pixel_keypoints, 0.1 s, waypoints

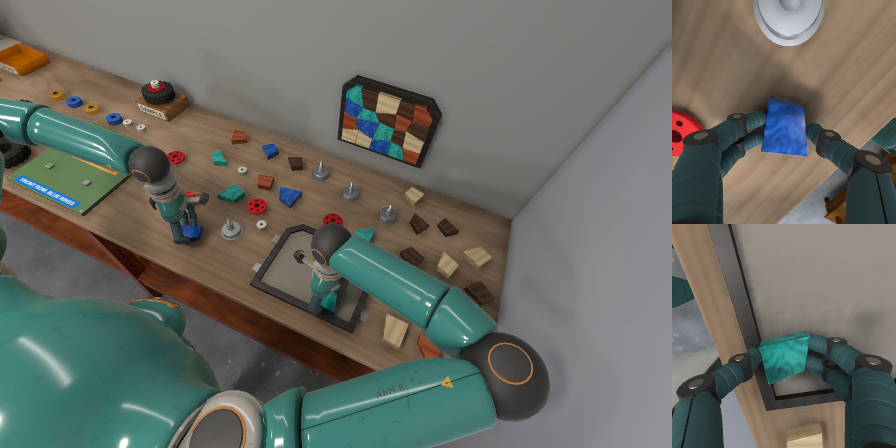R -25 169 736, -8 57 82, 52 -68 52, 42, tips 0 -30 145, 12 31 146, -12 28 146. L -383 17 824, -6 58 81, 15 81 -57, 41, tips 0 31 145, 12 -25 147, -12 -30 147. Base. Camera 1610, 7 -58 -81

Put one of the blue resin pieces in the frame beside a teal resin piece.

R491572500483620505493595495t500510498i500492499m500492498 L335465500351519506353498494t500487498i500505498m500509498 B499500500
